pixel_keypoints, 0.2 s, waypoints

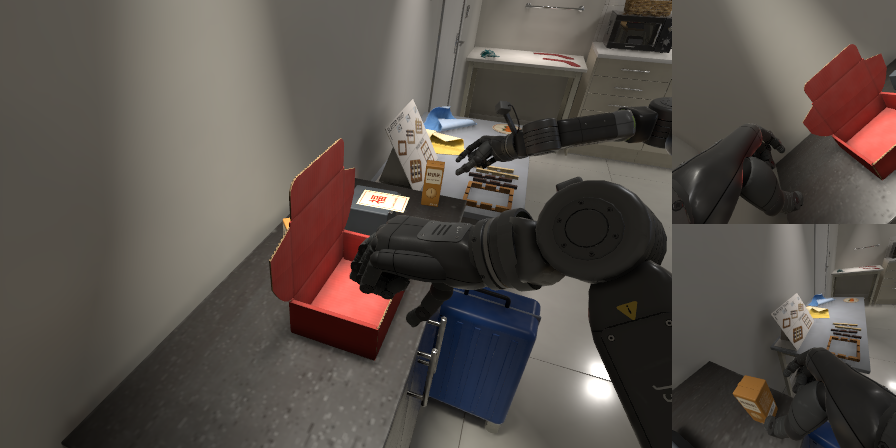R 322 -154 1112, -70 50 51, 22 -52 82, 42, tips 15 8 124, 15 85 125, 6 43 75, -10 40 66, -21 39 60. L 55 76 468, -31 69 66, 78 58 -23, 41, tips 15 -8 125, 15 -85 126, 6 -44 74, -10 -40 66, -22 -39 60. Base. Camera 587, 2 -84 -54

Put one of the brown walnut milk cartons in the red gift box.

R647386523607433526608420519t500501500i500499500m500500499r500501500l500500500 L598486502574630498525576502t500500500i500499500m500500500r501500499l500500499
